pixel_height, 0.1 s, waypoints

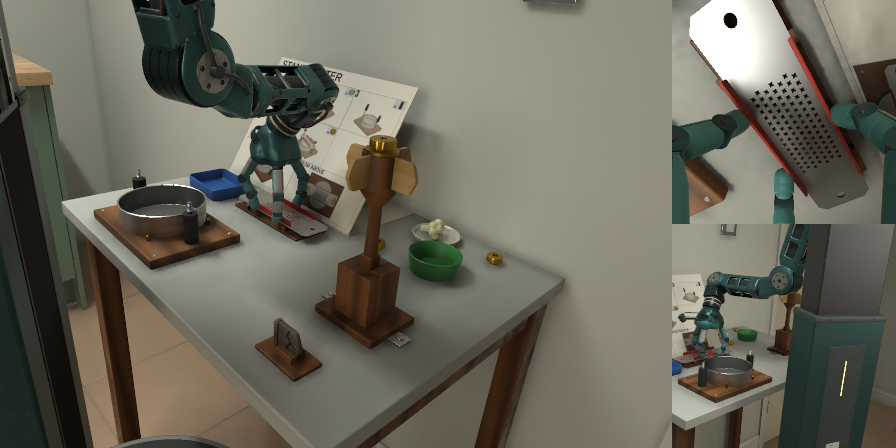R -92 379 880, 0 100 0, 95 0 -32, 71, tips 0 -41 152, 45 26 152, -34 20 152. Base. Camera 411, 3 42 91, 100 -7 0

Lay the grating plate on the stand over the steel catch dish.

R274201042500501500485t500507499i480489497m512493497 B501500499
